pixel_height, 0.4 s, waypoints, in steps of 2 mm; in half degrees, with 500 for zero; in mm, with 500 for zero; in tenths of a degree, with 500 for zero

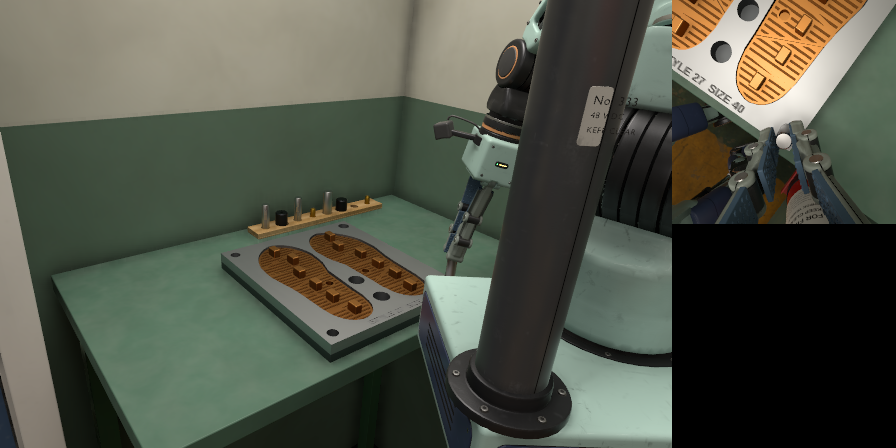R 210 334 721, -21 98 1, 3 -1 100, 15. Base. Camera 1284, 2 39 92, 100 -5 0

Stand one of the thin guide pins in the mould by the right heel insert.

R456248472501500501492
